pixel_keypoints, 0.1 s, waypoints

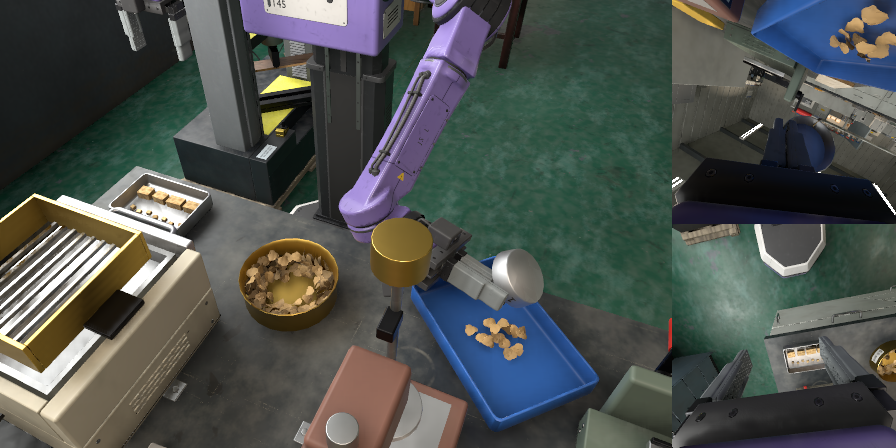R -314 -319 938, 3 71 70, 91 28 -32, 94. L 205 89 662, 74 52 -42, 64 -38 67, 6. Camera 668, -3 -71 -70

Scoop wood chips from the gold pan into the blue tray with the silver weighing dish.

R306137499 L605477469664587489658591490
